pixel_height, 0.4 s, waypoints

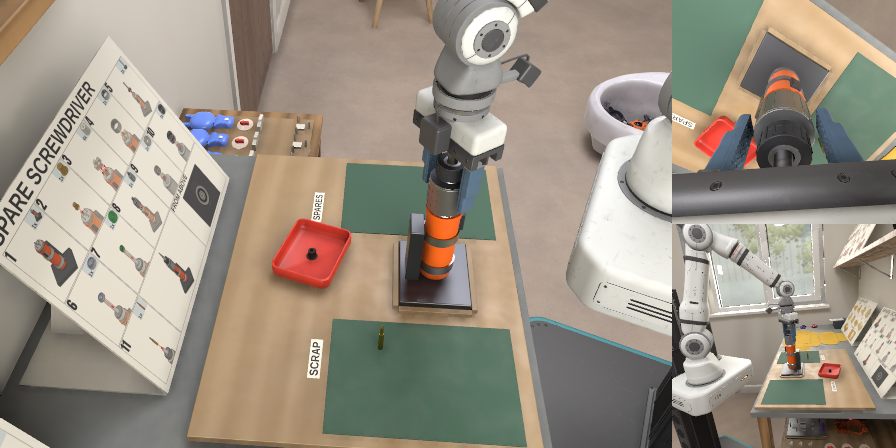R 147 544 631, 0 100 0, 53 0 -85, 59. Camera 734, 1 70 72, 100 -1 0

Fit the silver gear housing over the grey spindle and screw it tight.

R447185191499412500500
